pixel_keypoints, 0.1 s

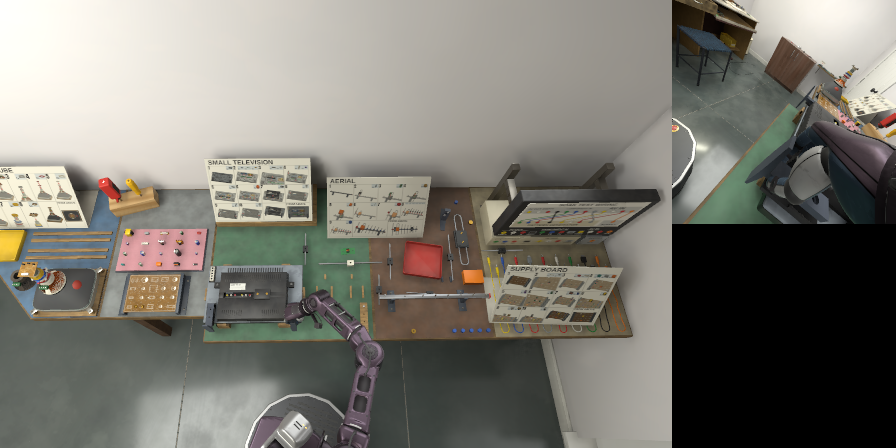R -161 371 1604, -5 53 84, -100 3 -8, 10, tips 14 24 104, 13 54 105, 6 38 52, -8 36 47, -18 35 43. Base. Camera 2472, 1 -43 -90

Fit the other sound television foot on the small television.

R456629499459645500454645501t502521492i503478491m500500500r500499500l501499501 B500500500
